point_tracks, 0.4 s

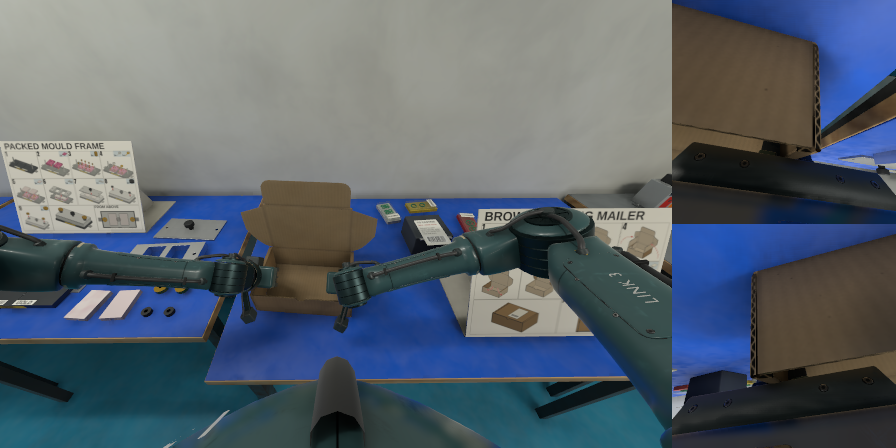R 41 158 609, 5 22 97, -100 -4 7, 9. L -193 143 625, 5 21 98, -100 -6 6, 9. Base. Head 0 40. Camera 545, 0 -76 -64
0: (350.7, 283.1, 0.492)
1: (355.5, 281.5, 0.608)
2: (344.6, 280.9, 0.610)
10: (247.4, 275.0, 0.508)
11: (260.6, 274.0, 0.626)
12: (271.0, 274.7, 0.624)
base: (0.000, 0.000, 0.000)
head: (0.005, 0.701)

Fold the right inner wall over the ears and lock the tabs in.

0: (350.6, 283.7, 0.493)
1: (363.1, 281.9, 0.608)
2: (337.6, 280.5, 0.613)
10: (247.5, 275.3, 0.509)
11: (253.8, 273.4, 0.628)
12: (278.1, 275.1, 0.624)
base: (0.000, 0.000, -0.001)
head: (0.003, 0.701)
